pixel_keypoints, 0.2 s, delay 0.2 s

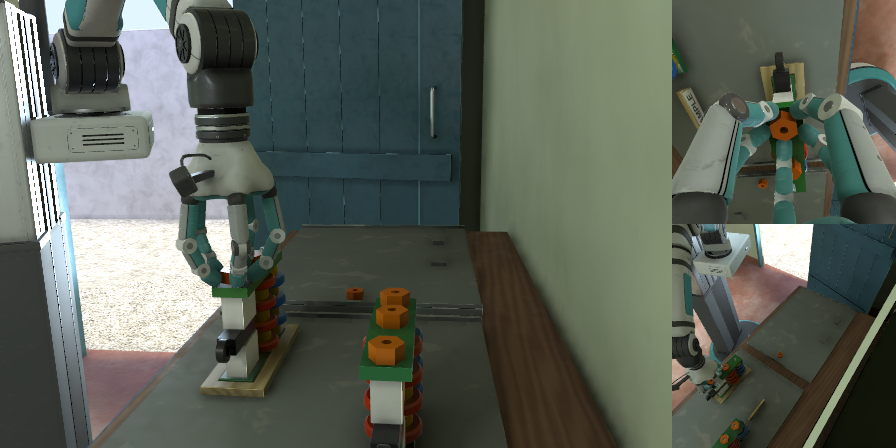R -119 53 723, 3 98 22, -36 -19 91, 30, tips 0 -22 146, 22 -7 146, 14 18 147, -14 19 146, -22 -7 147. Base. Camera 358, -3 -98 -22

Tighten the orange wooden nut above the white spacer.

R390412500396572512397560490t500501500i495501500m499499499r503495500l502501499 B500500500
